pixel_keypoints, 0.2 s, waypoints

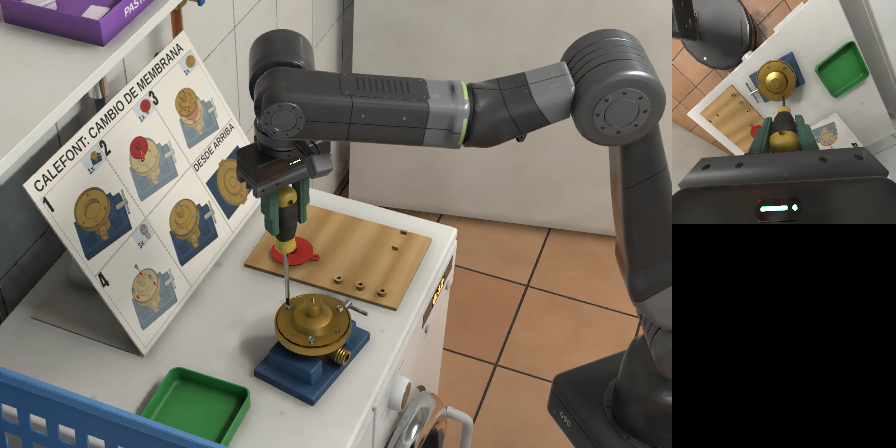R -64 -8 1384, -1 75 66, -81 37 -45, 31. Camera 1152, 1 -75 -66

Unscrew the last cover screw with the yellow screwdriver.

R447378500466488493432491507
